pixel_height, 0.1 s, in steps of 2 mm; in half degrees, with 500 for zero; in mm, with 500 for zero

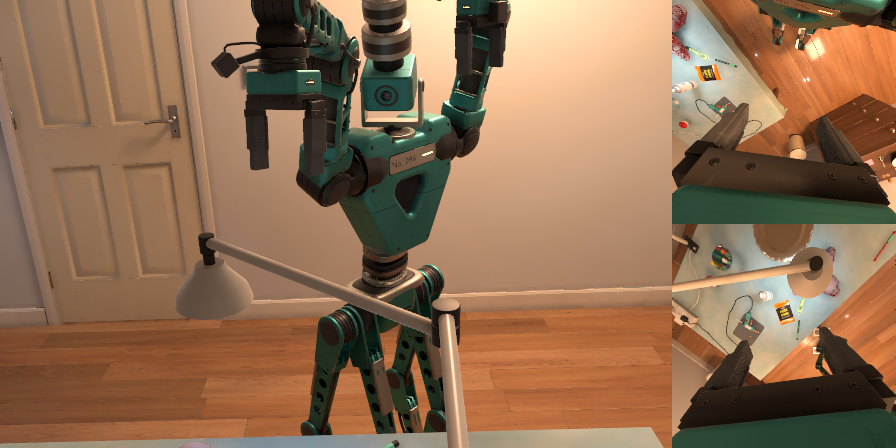R -81 252 877, -3 99 -16, -77 8 63, 94. L 266 196 1298, 0 100 0, 72 0 69, 94. Camera 1633, -2 37 93, 100 5 0

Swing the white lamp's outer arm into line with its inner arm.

R276180684497458508472 L479063718
